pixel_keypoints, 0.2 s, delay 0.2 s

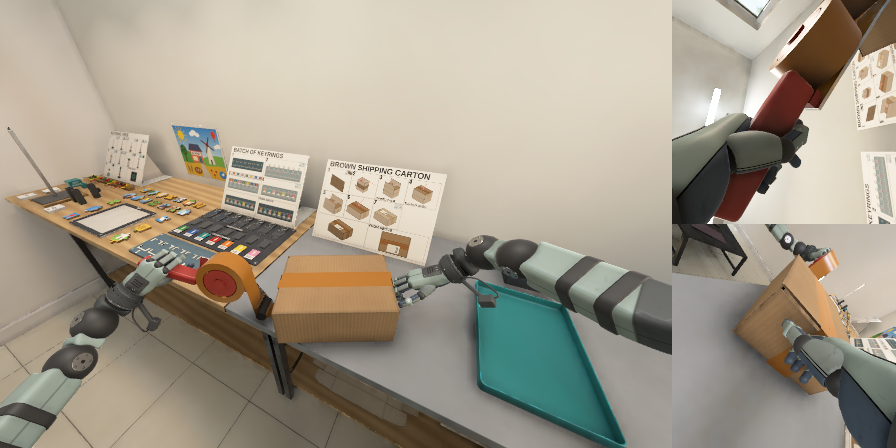R 190 195 549, -10 85 52, -98 -19 11, 0, tips 54 80 67, 19 68 88, 4 72 93, -12 66 89. L -380 74 554, 28 -54 80, -65 50 57, 0, tips 48 -52 83, 17 -33 100, 5 -22 68, -5 -19 66. Base. Head 15 31. Camera 495, 0 -86 -52

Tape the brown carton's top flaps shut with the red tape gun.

R591562499580618499572615499t500500500i500500500m501500500r500500500 L282573444334525461338519455t495487490i499501499m500501494r500501493 B500500500 E499501
